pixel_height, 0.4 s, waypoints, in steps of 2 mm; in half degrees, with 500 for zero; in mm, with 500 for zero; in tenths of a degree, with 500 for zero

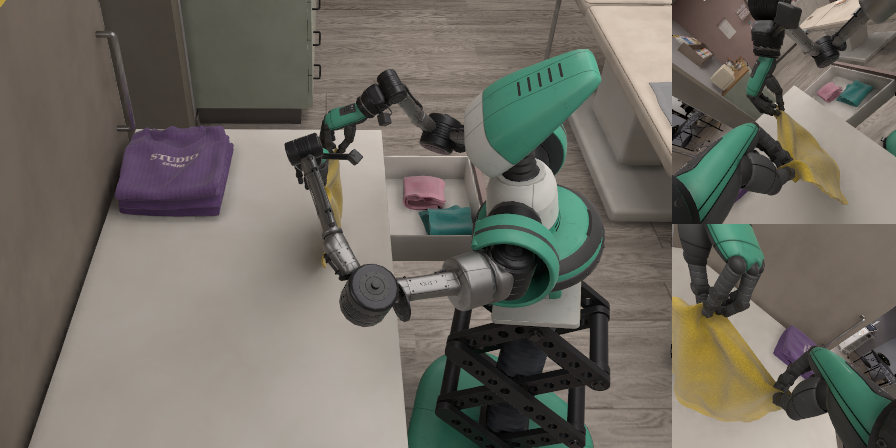R 3 1102 1491, -16 99 0, -99 -16 -2, 1, tips 16 36 125, 21 51 126, 9 53 127, -13 47 121, -28 49 110. L -29 1080 1328, 0 100 6, -12 6 -99, 1, tips 16 -38 124, 21 -53 126, 4 -56 125, -13 -47 122, -28 -49 109. Base. Camera 2139, 1 67 74, 100 -1 0

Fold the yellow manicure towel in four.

R339166522500508502499t506542476i497477488m496485492r500500500l500500500 L319202532499507500499t505460477i497526487m501510495r500499500l500500500 B500500500
